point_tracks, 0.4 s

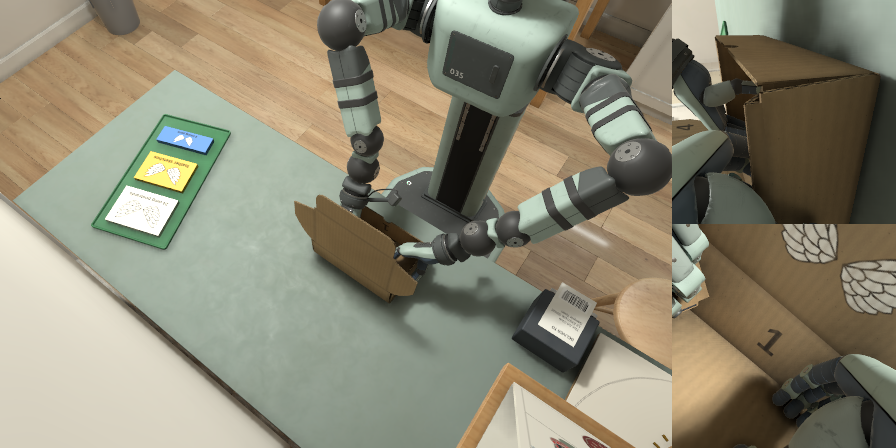R 33 56 1125, 15 62 77, -64 66 -40, 42, tips 22 13 104, 18 68 105, 3 68 105, -10 67 102. L 141 118 1053, -39 82 41, 78 54 -32, 41, tips 13 -18 105, 17 -76 105, 3 -68 105, -10 -55 102. Base. Camera 1878, -3 -48 -88
0: (342.0, 214.3, 1.032)
1: (357.4, 237.9, 1.137)
2: (340.9, 255.8, 1.112)
3: (0.022, 0.013, 0.104)
4: (0.018, 0.068, 0.105)
5: (0.003, 0.068, 0.105)
6: (-0.010, 0.067, 0.102)
10: (424.6, 232.4, 1.003)
11: (410.4, 284.7, 1.043)
12: (387.6, 268.9, 1.063)
13: (0.013, -0.018, 0.105)
14: (0.017, -0.076, 0.105)
15: (0.003, -0.068, 0.105)
16: (-0.010, -0.055, 0.102)
base: (0.000, 0.000, 0.000)

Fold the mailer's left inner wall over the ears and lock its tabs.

0: (343.2, 216.9, 1.044)
1: (358.5, 239.7, 1.148)
2: (343.0, 256.9, 1.125)
3: (0.020, 0.014, 0.104)
5: (0.003, 0.065, 0.106)
6: (-0.010, 0.068, 0.102)
10: (425.1, 233.2, 1.008)
11: (408.9, 284.7, 1.043)
12: (393.0, 274.2, 1.059)
13: (0.013, -0.026, 0.105)
14: (0.018, -0.075, 0.106)
15: (0.003, -0.067, 0.105)
16: (-0.011, -0.055, 0.102)
